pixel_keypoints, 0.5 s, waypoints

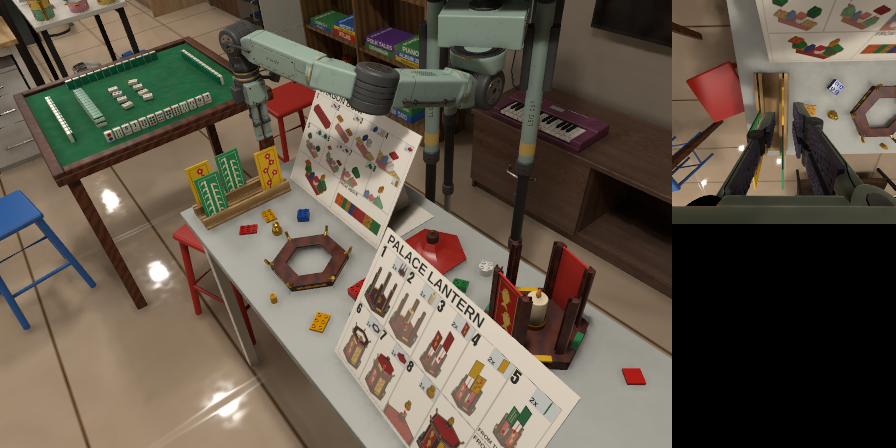R -201 -250 1360, 11 75 65, 55 49 -67, 22. Base. Camera 891, -11 -75 -65

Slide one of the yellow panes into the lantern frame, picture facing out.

R415306510420363509428372510 B500500500
